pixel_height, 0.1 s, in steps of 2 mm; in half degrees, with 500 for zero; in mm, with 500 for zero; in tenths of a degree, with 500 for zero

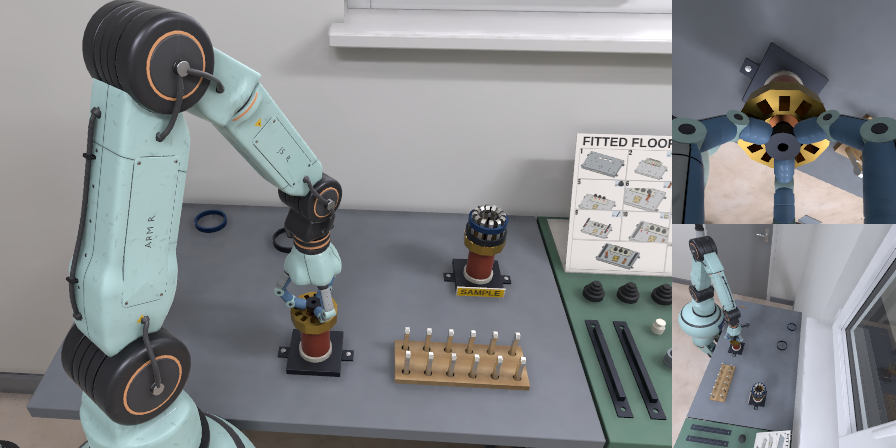R -44 767 736, 0 100 0, 100 0 -5, 22, tips 0 -19 131, 16 8 131, -16 10 131. Base. Camera 1755, 0 62 79, 100 1 0

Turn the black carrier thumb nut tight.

R314307494500560500485t500505497i492497495m507494495 B500500500
